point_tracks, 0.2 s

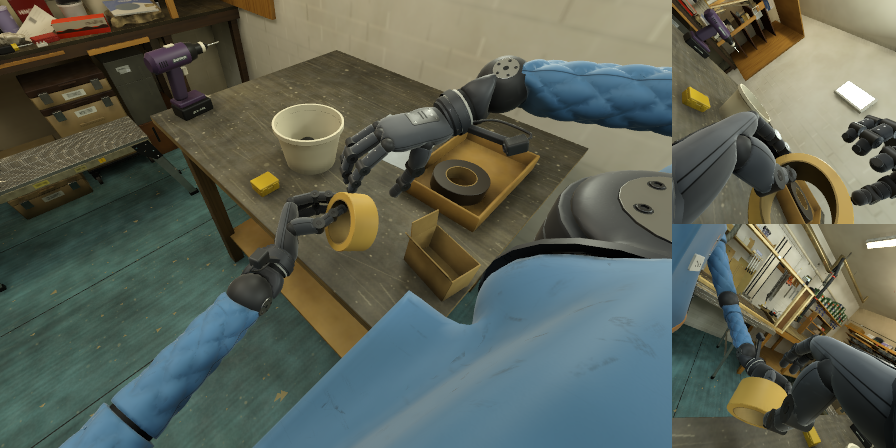R 62 -61 475, -41 67 62, -88 -12 -46, 67, tips 16 5 123, 27 88 125, 6 89 125, -16 89 121. L -1 -39 560, 92 -35 17, 38 74 -55, 7, tips 16 -30 123, 24 -53 124, 6 -55 124, -13 -48 121. Camera 552, 0 -66 -75
0: (418.2, 116.6, 0.401)
1: (395.9, 188.9, 0.495)
2: (350.3, 179.0, 0.456)
3: (0.016, 0.005, 0.123)
4: (0.027, 0.088, 0.125)
5: (0.006, 0.089, 0.125)
6: (-0.016, 0.089, 0.121)
10: (272.5, 224.8, 0.540)
11: (337.1, 207.5, 0.553)
12: (331.5, 197.2, 0.568)
13: (0.016, -0.030, 0.123)
14: (0.024, -0.053, 0.124)
15: (0.006, -0.055, 0.124)
16: (-0.013, -0.048, 0.121)

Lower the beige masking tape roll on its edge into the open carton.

0: (415.1, 123.4, 0.408)
1: (393.6, 192.8, 0.503)
2: (349.2, 185.3, 0.461)
4: (0.027, 0.089, 0.125)
5: (0.006, 0.090, 0.125)
10: (272.6, 224.6, 0.539)
11: (336.4, 205.9, 0.554)
12: (332.3, 198.4, 0.566)
13: (0.022, -0.064, 0.108)
14: (0.022, -0.033, 0.114)
15: (0.006, -0.043, 0.119)
16: (-0.013, -0.045, 0.120)
